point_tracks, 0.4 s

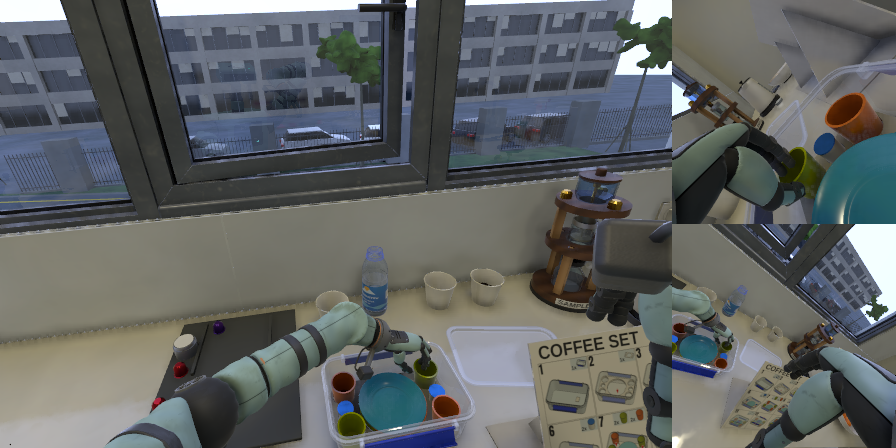R 194 89 210, 6 90 43, 38 -41 83, 81, tips 13 -10 103, 18 89 104, 3 90 105. L 172 307 682, 33 82 46, -93 37 1, 17, tips 13 -24 104, 18 -55 106, 4 -54 105. Base. Camera 1393, -5 -90 -43
0: (709.4, 185.4, 0.159)
1: (664.9, 431.0, 0.168)
2: (603.4, 309.5, 0.251)
3: (0.013, -0.010, 0.103)
4: (0.018, 0.089, 0.104)
5: (0.003, 0.090, 0.105)
10: (401.7, 328.3, 0.626)
11: (406.7, 368.7, 0.682)
12: (422.8, 362.3, 0.682)
13: (0.013, -0.024, 0.104)
14: (0.018, -0.055, 0.106)
15: (0.004, -0.054, 0.105)
base: (0.000, 0.000, 0.000)

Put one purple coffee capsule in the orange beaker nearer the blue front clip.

0: (709.7, 185.3, 0.158)
1: (665.3, 431.2, 0.168)
2: (603.7, 309.5, 0.251)
10: (380.7, 312.0, 0.597)
11: (386.1, 356.0, 0.653)
12: (403.1, 349.2, 0.654)
13: (0.013, -0.025, 0.104)
